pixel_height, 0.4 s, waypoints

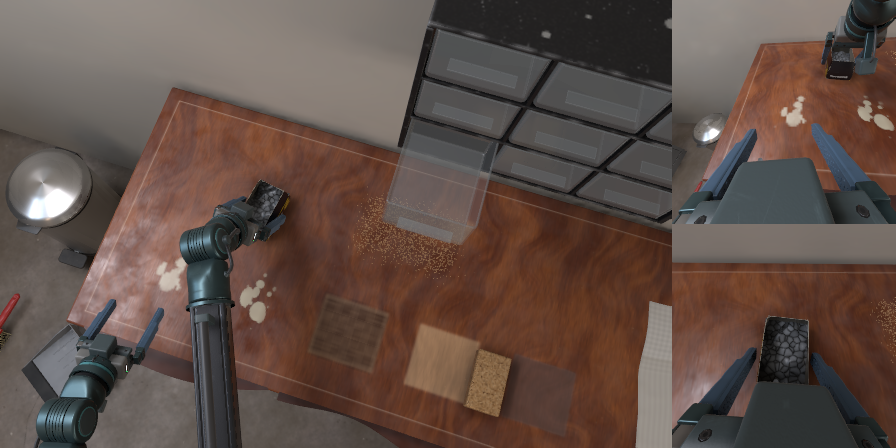R -150 1100 363, 26 81 52, 90 -1 -44, 80. L -368 1051 152, 14 61 78, 98 0 -18, 80. Camera 1131, 0 96 29, 100 0 0

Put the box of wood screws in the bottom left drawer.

R261209030498500500497 L134310080500500500500
